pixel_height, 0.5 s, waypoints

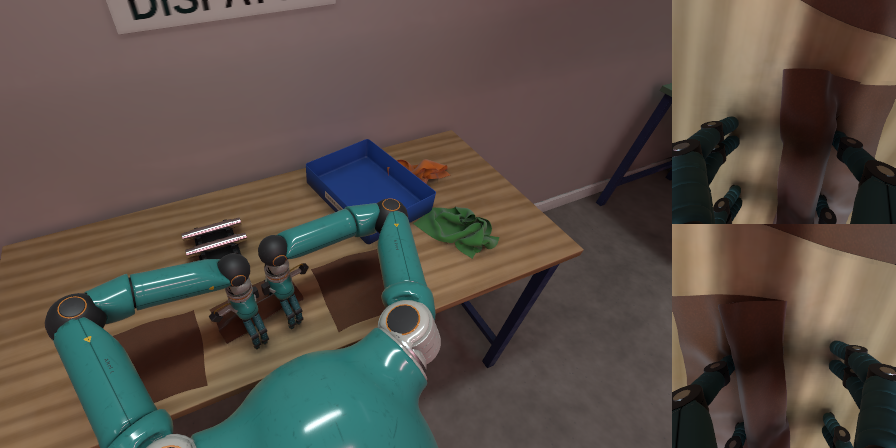R -133 958 606, 1 100 0, 60 -1 -80, 100, tips 0 -59 146, 12 58 147, -12 58 146. L -216 956 548, 0 100 -1, -61 1 79, 100, tips 0 59 146, 12 -57 147, -12 -58 147. Base. Camera 977, 1 72 69, 100 -1 0

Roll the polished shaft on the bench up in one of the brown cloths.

R283308019500500500499t500500500i500500500m500500501 L249327021500500500501t500500500i500500500m500500500
